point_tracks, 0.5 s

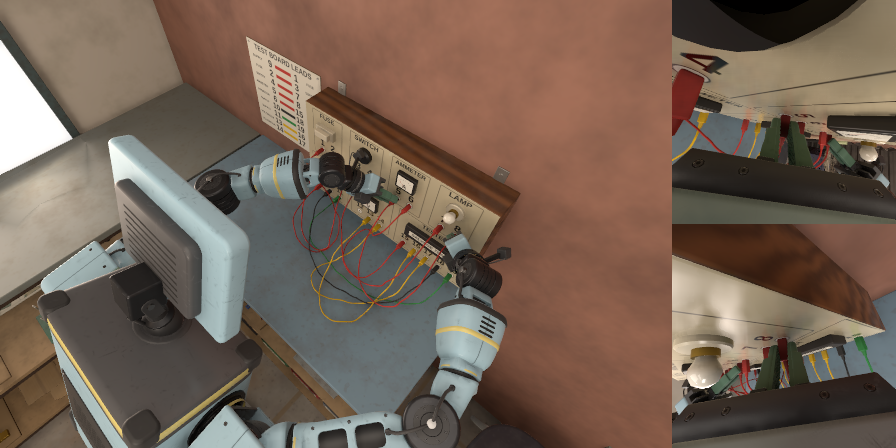R 309 44 988, 3 -35 94, 52 80 28, 12. L 159 -71 1072, 81 33 48, 51 -2 -86, 12. Base. Camera 1099, 0 -59 -81
0: (465.4, 259.7, 0.875)
1: (449.4, 234.8, 0.983)
2: (454.6, 244.3, 0.992)
10: (357.4, 182.1, 1.015)
11: (393.9, 197.8, 1.059)
12: (386.8, 198.6, 1.086)
base: (0.000, 0.000, 0.000)

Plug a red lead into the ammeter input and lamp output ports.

0: (465.6, 259.7, 0.879)
1: (448.6, 233.2, 0.985)
2: (455.9, 246.6, 0.998)
10: (357.6, 182.4, 1.017)
11: (395.6, 197.5, 1.055)
12: (385.7, 198.7, 1.093)
